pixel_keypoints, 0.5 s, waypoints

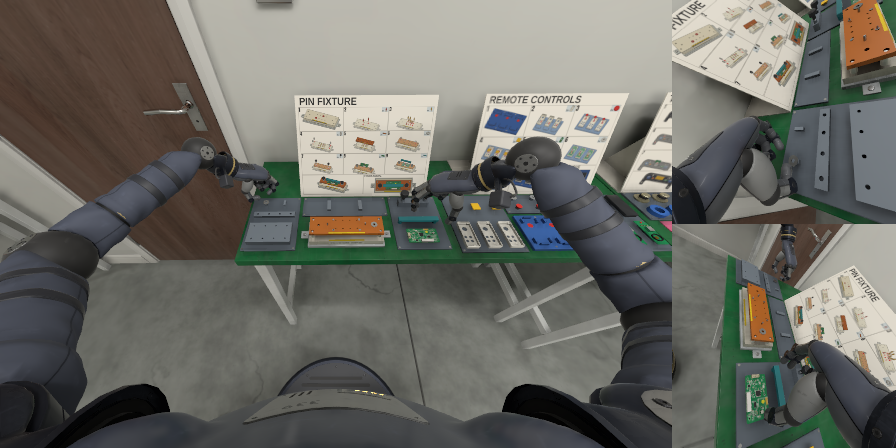R 245 -29 571, 0 61 79, -83 -44 35, 70, tips 15 4 125, 23 89 125, 6 89 125, -10 40 66, -22 39 60. L -229 -85 714, 0 62 79, -81 46 -36, 12, tips 18 -28 107, 17 -66 108, 6 -43 74, -10 -40 66, -21 -39 59. Base. Head 0 52. Camera 1347, 0 -62 -79

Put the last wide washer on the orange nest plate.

R613426500610492502579472498t500500500i500500500m500500500r500500500l501501499 L420424535424471528436464532t500500500i500500500m500500500r500500500l500500500 B500500500 E499500
